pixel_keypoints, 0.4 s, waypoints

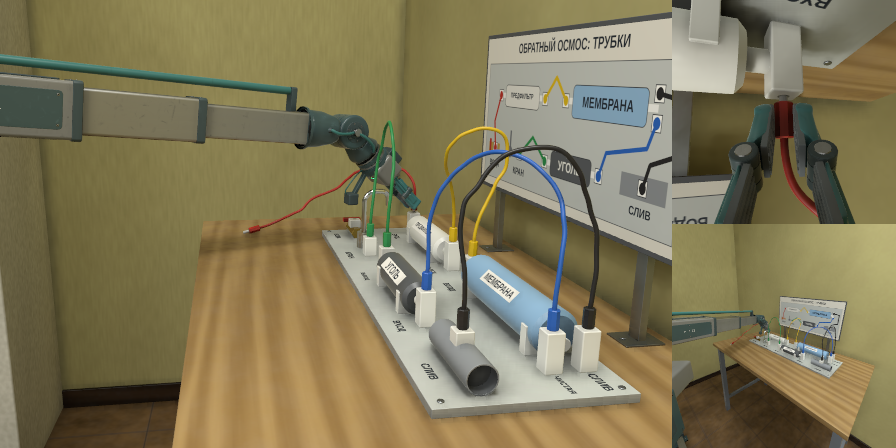R 163 -51 1456, 62 60 50, -49 -20 85, 13. Base. Camera 1209, 1 -97 -22

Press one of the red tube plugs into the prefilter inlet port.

R540419502575473505569470498 B500500500
